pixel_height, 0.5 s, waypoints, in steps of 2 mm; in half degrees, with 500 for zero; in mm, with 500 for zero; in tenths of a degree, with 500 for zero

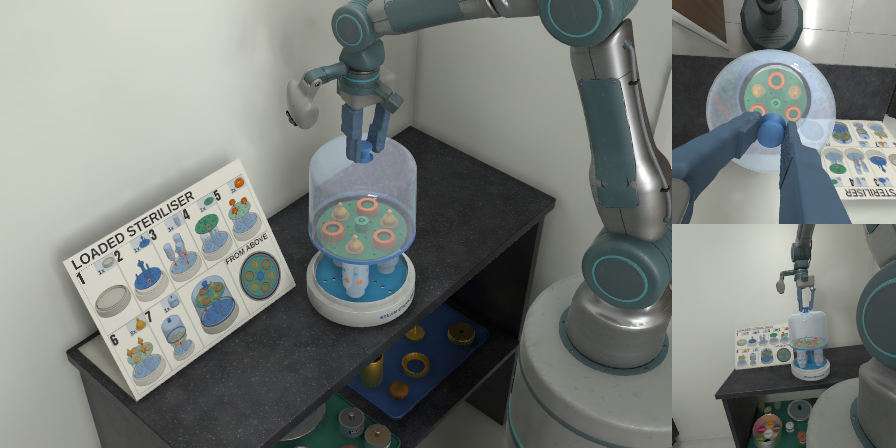R 26 935 1280, -4 100 -2, -84 -4 -54, 29. Base. Camera 2101, -1 65 76, 100 1 0

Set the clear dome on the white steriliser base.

R354189541500500500492 B500500500
